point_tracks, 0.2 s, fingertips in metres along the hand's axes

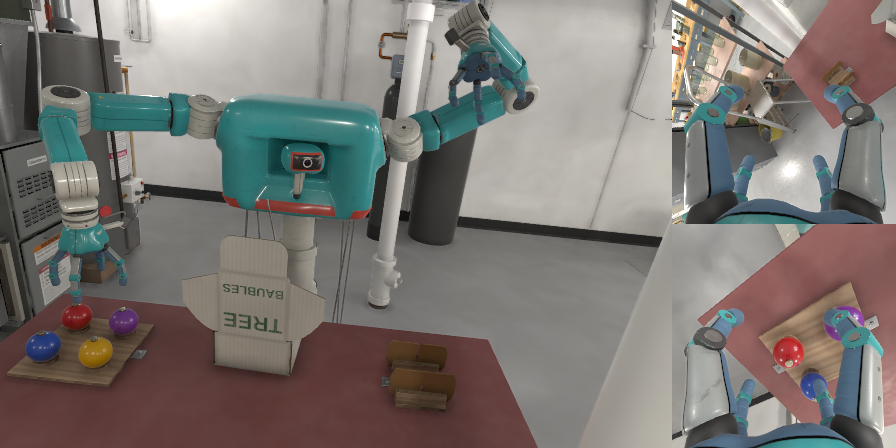R -503 115 856, -10 92 38, 15 39 -91, 110, tips 0 -62 123, 62 0 124, 0 62 124, -62 0 124. L 294 -244 812, 3 90 -44, -99 7 8, 110, tips 0 62 123, 62 0 124, 0 -62 124, -62 0 124. Base. Camera 564, 9 -93 -36
0: (80.9, 225.4, 0.811)
1: (100.0, 264.1, 0.915)
2: (75.8, 296.8, 0.797)
3 thumb: (0.000, -0.062, 0.123)
4 index: (0.062, 0.000, 0.124)
5 middle: (0.000, 0.062, 0.124)
6 ring: (-0.062, 0.000, 0.124)
10: (475.6, 52.6, 0.865)
11: (452.6, 100.2, 0.817)
12: (521.3, 93.8, 0.807)
13 thumb: (0.000, 0.062, 0.123)
14 index: (0.062, 0.000, 0.124)
15 middle: (0.000, -0.062, 0.124)
16 ring: (-0.062, 0.000, 0.124)
base: (0.000, 0.000, 0.000)

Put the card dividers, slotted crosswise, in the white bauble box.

0: (80.9, 225.4, 0.811)
1: (98.9, 265.6, 0.909)
2: (77.2, 294.8, 0.803)
3 thumb: (0.000, -0.056, 0.123)
4 index: (0.052, 0.000, 0.123)
5 middle: (0.000, 0.052, 0.123)
6 ring: (-0.052, 0.000, 0.123)
10: (475.5, 52.6, 0.865)
11: (456.4, 99.8, 0.816)
12: (517.1, 94.1, 0.807)
13 thumb: (0.000, 0.055, 0.123)
14 index: (0.051, 0.000, 0.124)
15 middle: (0.000, -0.051, 0.124)
16 ring: (-0.051, 0.000, 0.124)
